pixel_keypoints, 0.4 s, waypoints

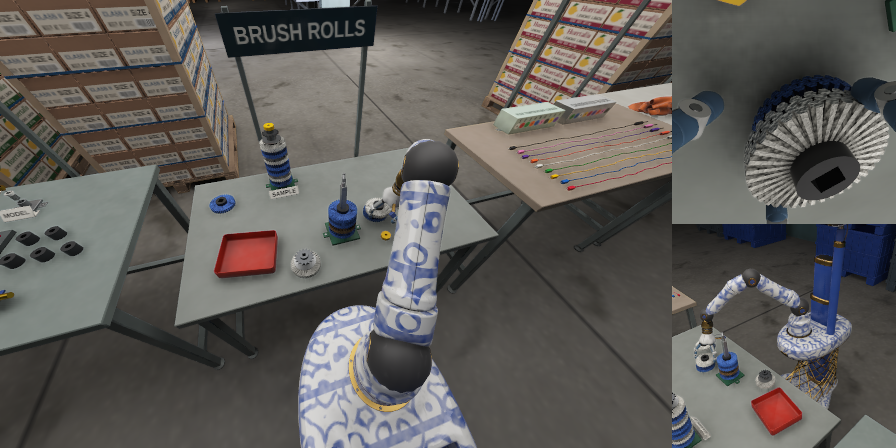R 198 -51 936, -20 47 86, -70 -68 21, 103, tips 0 -54 148, 56 25 146, -58 25 147. Base. Head -17 50. Camera 724, 0 -64 -77

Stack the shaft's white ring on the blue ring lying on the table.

R559454499560498495533462502t500481498i507511500m494510500 B500500500 E500500
